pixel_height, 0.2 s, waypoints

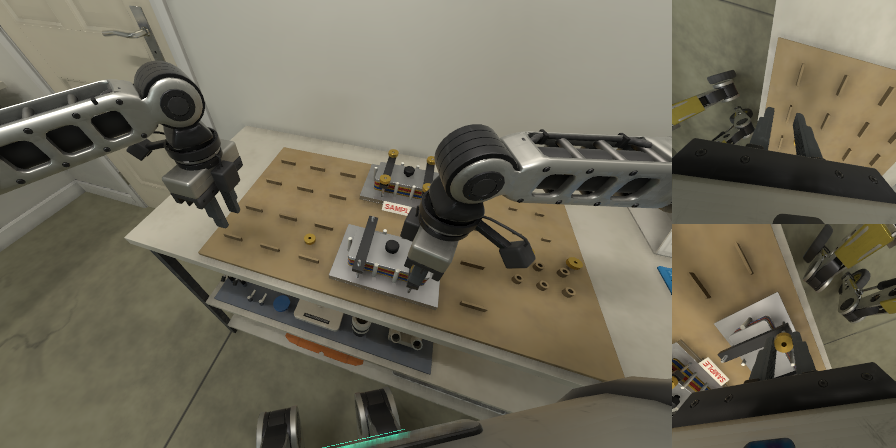R 137 364 208, 0 100 0, -50 0 -87, 23. L -198 340 311, 0 100 0, 31 0 95, 28. Base. Head -10 50. Camera 474, 0 77 64, 100 0 0

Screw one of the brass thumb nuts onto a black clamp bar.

R418269108500501500477 L226213133
